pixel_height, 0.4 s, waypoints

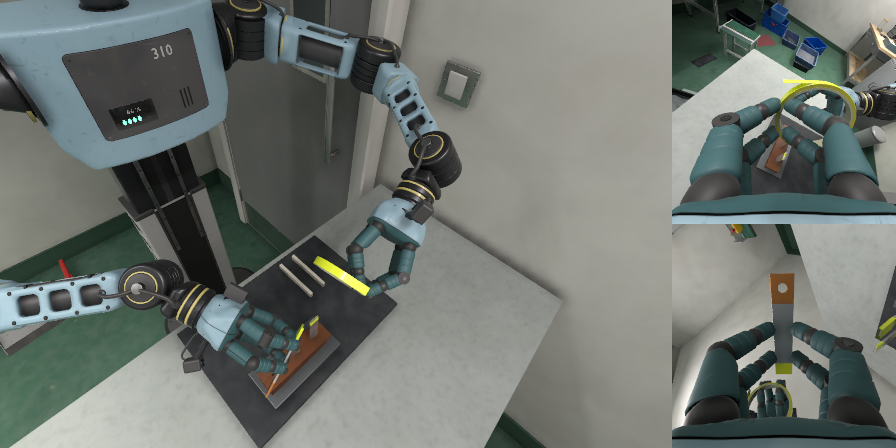R -45 495 179, 90 30 -32, -2 76 65, 14, tips 19 -16 130, 19 14 129, -19 14 130, -19 -15 130. L 64 403 245, -50 47 -73, -86 -35 36, 1, tips 19 7 130, 19 -10 130, -19 -12 132, -19 5 130. Base. Camera 730, 5 75 66, 100 -6 0

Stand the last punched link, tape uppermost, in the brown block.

R264351203533543519486t500517493i500471483m500471483r500530482 L360286215555489478499t502481490i498533475m498531481r498471479
